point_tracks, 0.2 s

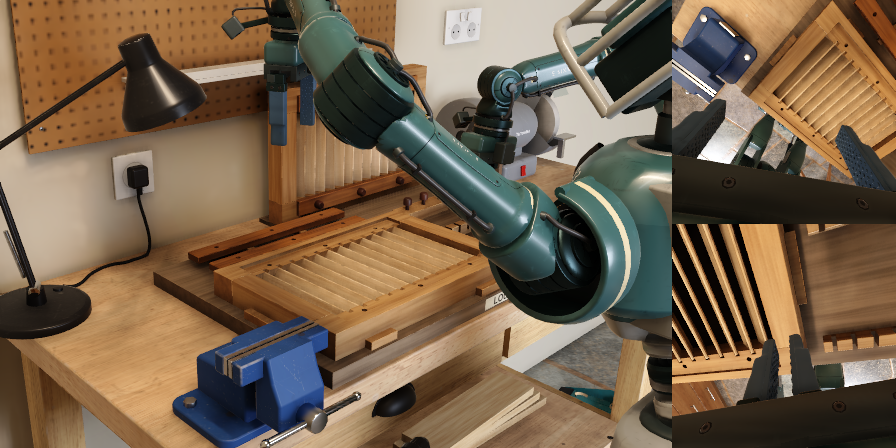R 255 -42 1447, -14 96 25, 71 -8 70, 13. L -59 -137 1124, -2 93 36, 28 -34 90, 110. Base. Camera 621, 2 -93 -36
0: (489.3, 134.0, 1.417)
1: (471.5, 200.3, 1.436)
2: (482.1, 199.2, 1.459)
10: (293.3, 37.7, 1.081)
11: (307.4, 115.0, 1.182)
12: (276.6, 136.2, 1.065)
base: (0.000, 0.000, 0.000)

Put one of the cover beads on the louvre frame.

0: (485.3, 128.5, 1.406)
1: (472.4, 195.7, 1.434)
2: (483.4, 192.6, 1.456)
10: (293.2, 37.6, 1.081)
11: (307.5, 114.9, 1.182)
12: (276.6, 136.1, 1.066)
